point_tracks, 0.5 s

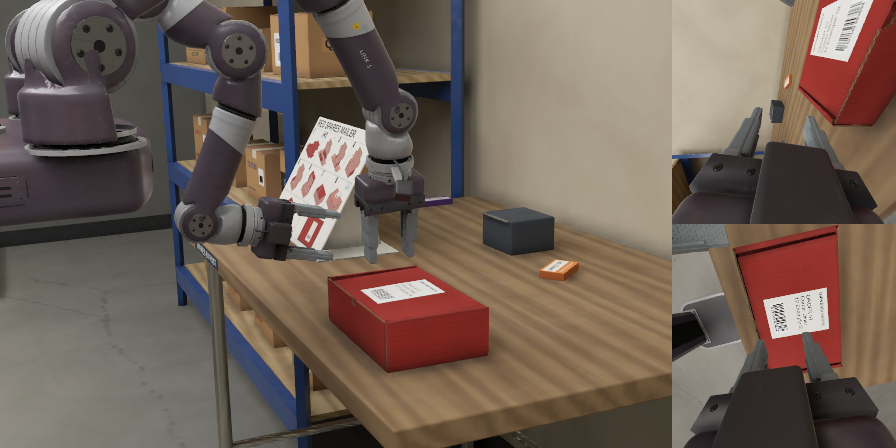R 82 40 1321, 2 92 40, 94 -15 30, 51. L -14 18 1448, 93 11 35, -17 97 16, 60. Base. Camera 494, -3 -97 -23
0: (388.6, 175.9, 1.273)
1: (366.8, 253.0, 1.310)
2: (409.5, 245.4, 1.332)
10: (258.3, 226.0, 1.405)
11: (322.7, 256.7, 1.454)
12: (330.9, 210.5, 1.441)
base: (0.000, 0.000, 0.000)

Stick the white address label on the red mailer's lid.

0: (408.5, 157.7, 1.171)
1: (377.5, 242.8, 1.205)
2: (435.7, 233.1, 1.233)
10: (258.7, 226.1, 1.405)
11: (323.1, 256.9, 1.454)
12: (331.4, 210.7, 1.441)
